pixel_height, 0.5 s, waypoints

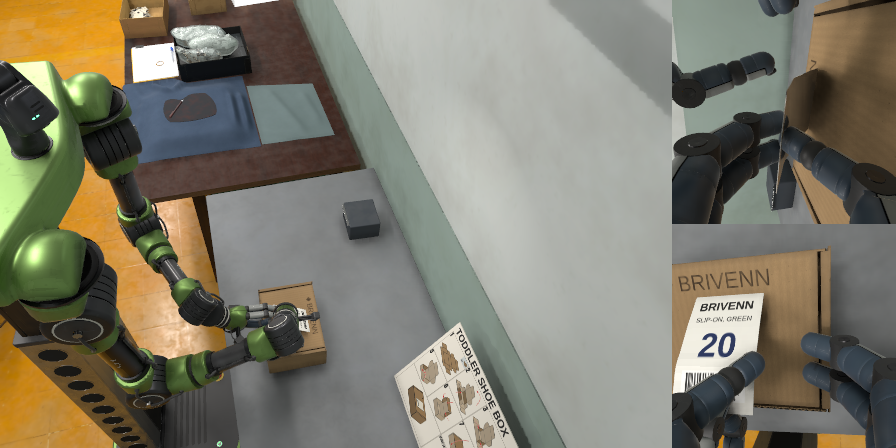R -83 1283 661, 11 97 20, 23 17 -96, 25, tips 0 -22 145, 12 20 146, -12 20 146. L -138 1295 718, 95 24 20, -24 97 -5, 0, tips 0 5 143, 12 -6 146, -12 -6 146. Base. Camera 1444, 2 77 64, 100 -3 0

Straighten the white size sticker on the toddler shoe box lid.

R302315129477502517501t500500500i500500500m500500500 L275320124492500533500t500476486i500523487m500523487 B500500500
